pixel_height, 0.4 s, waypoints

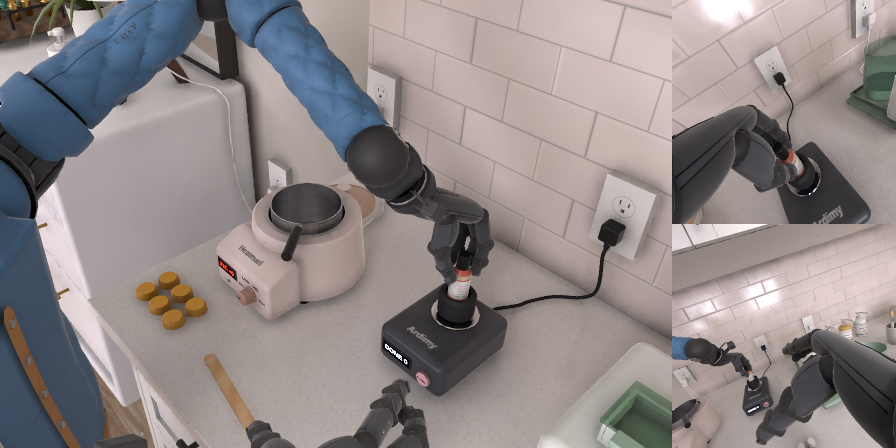R -5 436 318, 2 48 87, 98 -19 8, 96, tips 17 -13 122, 29 106 124, 6 107 125, -18 107 121. L 166 571 657, 12 98 -15, -83 1 -56, 20, tips 17 -30 123, 25 -66 125, 6 -65 124, -14 -60 121. Camera 724, 0 60 80, 100 0 0

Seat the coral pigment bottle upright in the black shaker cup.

R329419288500500500500 L458274142500500500485t502488497i499508498m500504499r500500500
